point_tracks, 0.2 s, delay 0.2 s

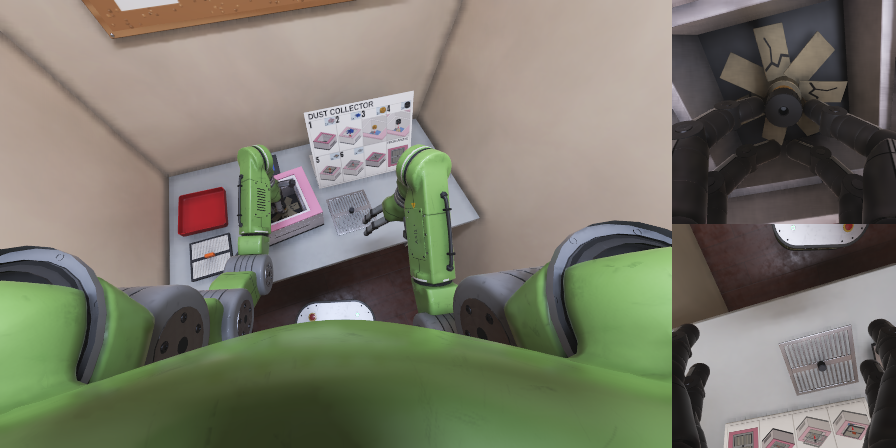R 160 4 643, 0 42 91, -100 4 -2, 126, tips 18 -74 147, 18 74 147, -18 74 147, -18 -74 147. L -222 -69 846, 0 42 91, 17 90 -41, 29, tips 18 22 146, 18 -23 147, -18 -10 142, -18 10 142. Base. Camera 1619, 0 -41 -91
0: (402.2, 203.9, 0.534)
1: (416.1, 223.4, 0.644)
2: (365.5, 225.6, 0.642)
3: (0.018, -0.074, 0.147)
4: (0.018, 0.074, 0.147)
5: (-0.018, 0.074, 0.147)
6: (-0.018, -0.074, 0.147)
10: (267.5, 186.8, 0.737)
11: (276.6, 210.4, 0.836)
12: (275.7, 199.1, 0.856)
13: (0.018, 0.022, 0.146)
14: (0.018, -0.023, 0.147)
15: (-0.018, -0.010, 0.142)
16: (-0.018, 0.010, 0.142)
base: (0.000, 0.000, 0.000)

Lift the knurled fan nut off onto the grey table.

10: (269.4, 183.1, 0.743)
11: (272.3, 206.0, 0.844)
12: (283.2, 196.4, 0.861)
13: (0.018, 0.026, 0.146)
14: (0.018, -0.027, 0.147)
15: (-0.018, -0.025, 0.146)
16: (-0.018, 0.025, 0.146)
